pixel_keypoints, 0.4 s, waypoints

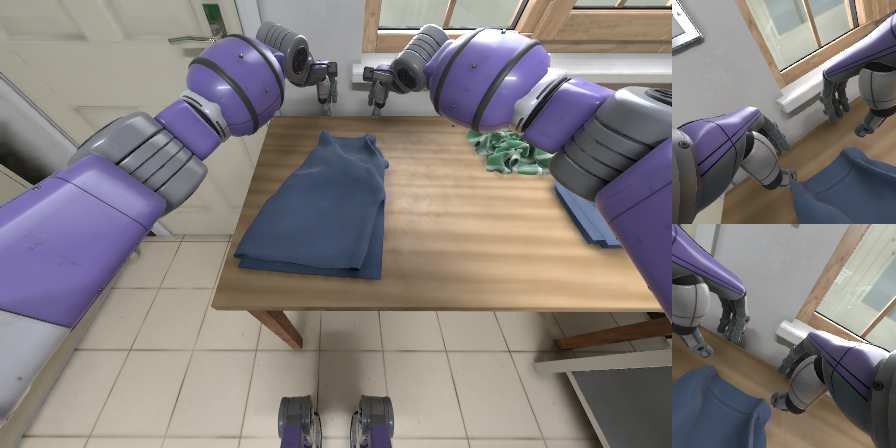R 100 -304 586, -14 34 93, -1 -94 34, 30, tips 15 24 124, 21 69 126, 4 69 125, -13 69 122. L -15 -315 590, 20 37 91, -21 92 -33, 29, tips 14 -25 124, 21 -69 125, 4 -69 125, -13 -70 122. Base. Head 0 54. Camera 1215, 0 -58 -81

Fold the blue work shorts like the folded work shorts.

R557233450539324457538298463t500500500m500501500r500500500 L479226451490318457495293463t500500500m500500500
